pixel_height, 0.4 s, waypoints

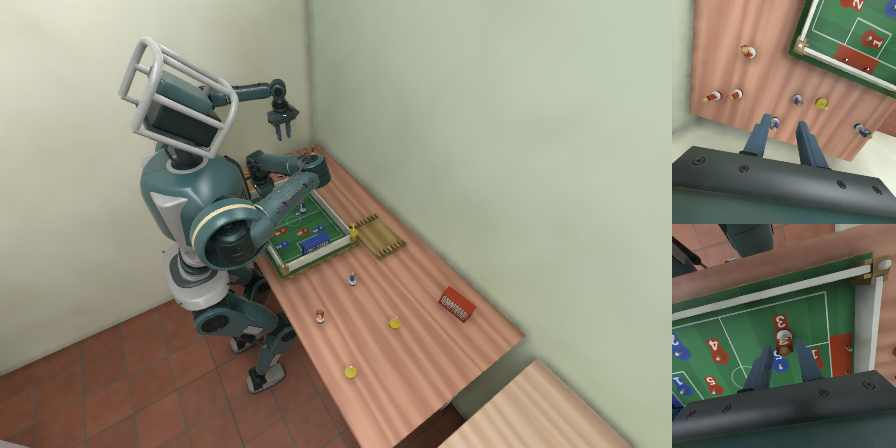R -274 846 931, -1 100 0, -54 -1 84, 32. L -221 720 1242, 1 100 -1, -77 0 -63, 36. Base. Camera 925, 1 72 70, 100 -1 0

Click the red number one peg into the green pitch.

R264183193500490500500 L295129201500459501503 B500500500
